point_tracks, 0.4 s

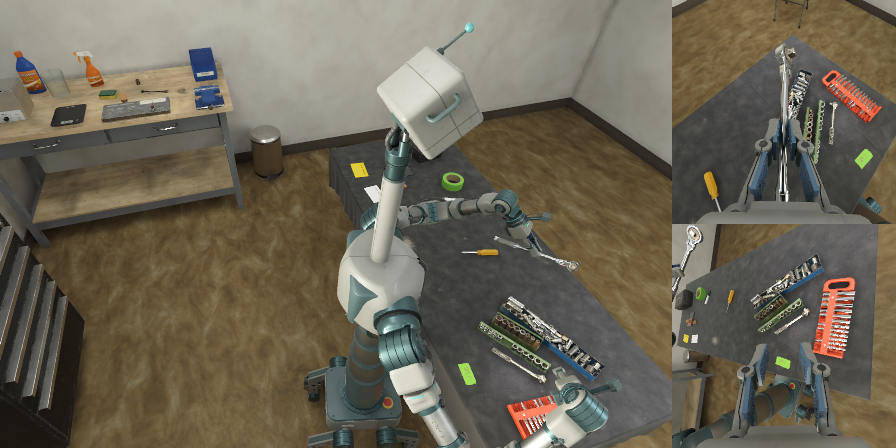R 617 426 1113, 30 7 95, 38 91 -18, 40. L 692 92 1422, 60 76 25, -52 60 -61, 11. Base. Camera 1427, 1 -71 -71
0: (573.3, 394.5, 0.999)
1: (556.9, 369.0, 1.119)
2: (567.6, 390.8, 1.108)
10: (517.9, 223.2, 1.392)
11: (533.6, 252.5, 1.413)
12: (535.6, 246.8, 1.431)
base: (0.000, 0.000, 0.000)

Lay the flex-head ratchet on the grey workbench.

0: (572.5, 393.2, 1.000)
1: (556.2, 368.0, 1.120)
2: (566.9, 389.7, 1.109)
10: (517.1, 222.6, 1.393)
11: (533.3, 250.8, 1.417)
12: (534.6, 247.1, 1.429)
base: (-0.044, 0.093, 0.200)
